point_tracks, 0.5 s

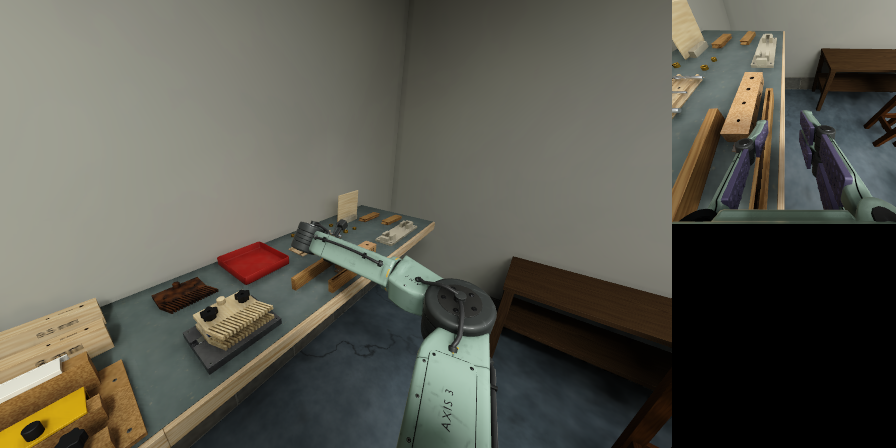R 63 102 788, 55 27 79, 76 24 -60, 40. Base. Camera 1371, 0 -93 -37
0: (334.0, 246.6, 0.693)
1: (346.5, 250.6, 0.806)
2: (361.0, 256.2, 0.770)
base: (0.000, 0.000, 0.000)

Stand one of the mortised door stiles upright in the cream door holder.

0: (325.6, 253.6, 0.725)
1: (338.5, 256.2, 0.839)
2: (352.1, 261.8, 0.803)
